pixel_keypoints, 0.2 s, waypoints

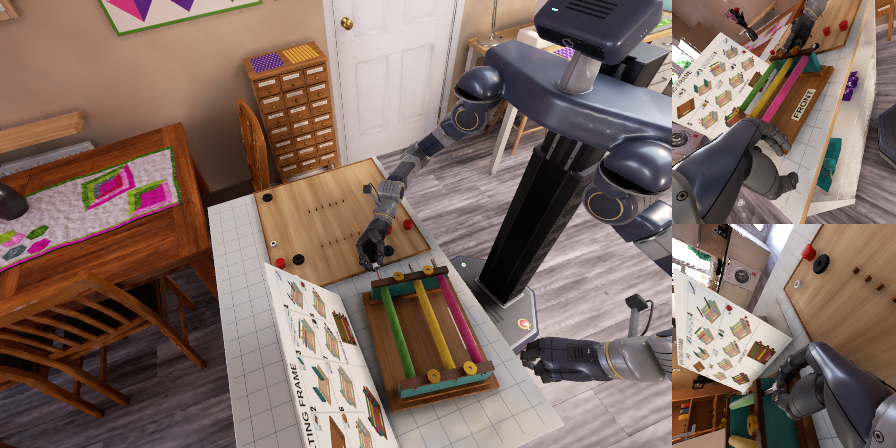R 107 109 906, 17 74 -65, -75 53 41, 11, tips 16 32 124, 23 57 126, 7 59 125, -10 43 56, -22 42 51. L 433 291 686, 10 64 76, 93 21 -30, 32, tips 15 -23 124, 24 -70 125, 6 -70 125, -10 -40 66, -21 -39 59. Base. Camera 1715, -10 -64 -76

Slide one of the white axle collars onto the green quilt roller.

R530514492542561493536566489t502520492i498490496m499490495r500500500l500500500 L732678500720715501695703498t501500500i500501501r500500500l500500499 B500501500
